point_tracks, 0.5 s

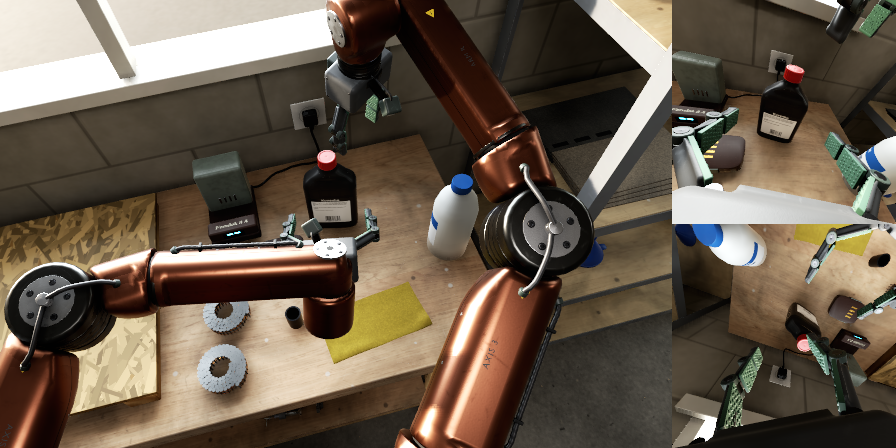R 38 -175 824, 2 34 94, -66 72 -24, 80. L -12 -15 890, 0 -52 86, 100 -7 -4, 137. Camera 904, -7 -56 -82
0: (357.0, 87.2, 0.711)
1: (372.7, 110.2, 0.836)
2: (337.9, 146.1, 0.812)
10: (328.6, 249.6, 0.787)
11: (368.7, 212.6, 0.887)
12: (289.9, 218.1, 0.893)

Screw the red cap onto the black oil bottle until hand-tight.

done
